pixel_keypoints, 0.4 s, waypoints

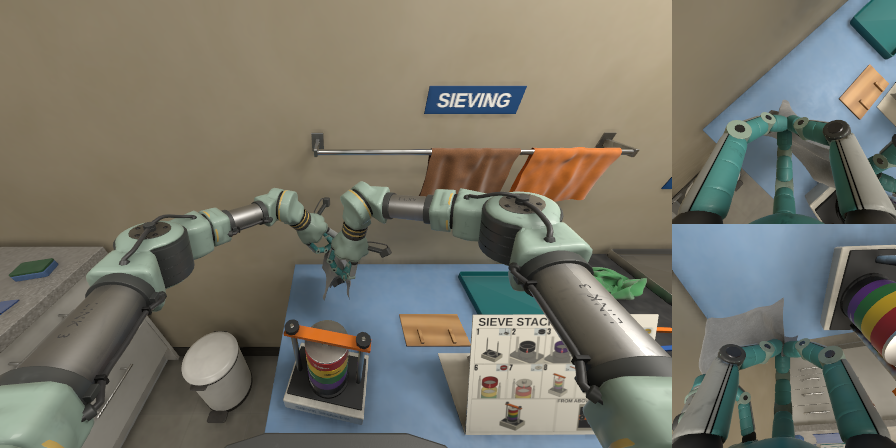R 21 138 681, -15 78 61, -67 38 -64, 1, tips 0 -10 145, 5 4 143, -8 3 144. L -17 62 780, 49 46 74, 86 -15 -48, 1, tips 0 10 144, 6 1 142, -9 -4 144. Base. Head 0 36. Camera 1556, 0 -81 -59

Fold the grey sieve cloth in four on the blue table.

R511528497507572494503576503t500511494i488493492m514494492 L476505505499528506497528501t500491495i488503493m514507492 B500500500 E500499
